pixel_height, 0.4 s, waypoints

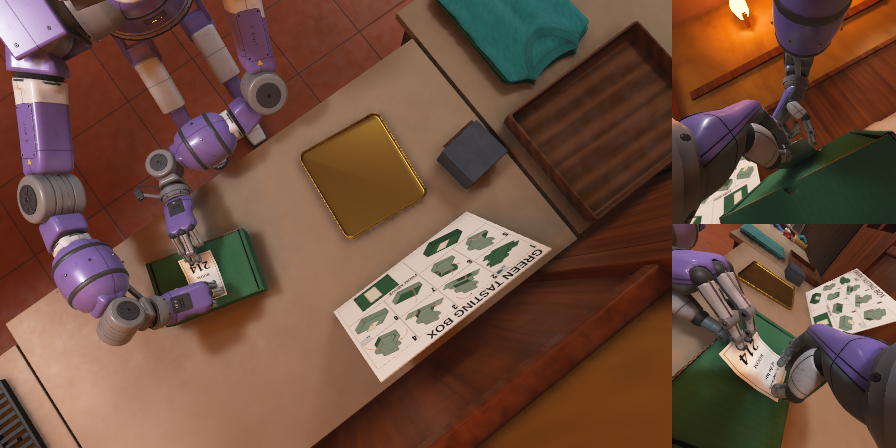R -301 1075 4, 0 100 0, 94 0 33, 28, tips 15 26 124, 23 68 125, 6 68 125, -10 40 66. L -322 1067 87, 32 52 -79, -23 86 46, 0, tips 15 -41 124, 24 -52 125, 7 -53 125, -10 -43 55. Base. Camera 1179, 0 99 15, 100 0 0

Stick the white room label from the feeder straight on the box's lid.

R206293084500500500501t500500500i500500500m500500500r500500499 Lt499493498i499504498m499505498r500500500 B500500500
